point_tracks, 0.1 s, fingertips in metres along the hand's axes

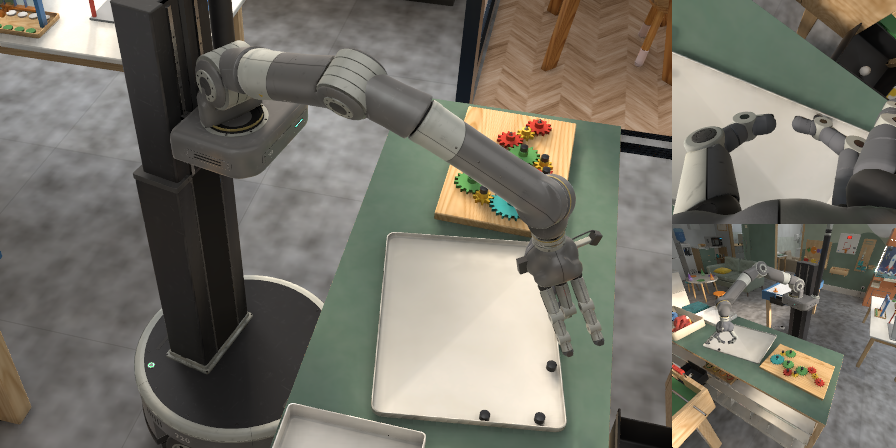R 433 154 1680, 24 70 67, 23 63 -74, 19, tips 0 -22 158, 30 125 157, 0 20 160, -30 125 157. Base. Camera 1350, 0 -74 -67
0: (550.2, 260.2, 1.599)
1: (550.0, 294.2, 1.694)
2: (558.3, 308.1, 1.665)
3 thumb: (0.000, -0.022, 0.158)
4 index: (0.030, 0.125, 0.157)
5 middle: (0.000, 0.020, 0.160)
6 ring: (-0.030, 0.125, 0.157)
base: (0.000, 0.000, 0.000)

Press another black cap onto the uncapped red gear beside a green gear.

0: (550.1, 283.4, 1.572)
1: (552.7, 317.2, 1.665)
2: (559.6, 331.9, 1.636)
5 middle: (0.000, 0.021, 0.160)
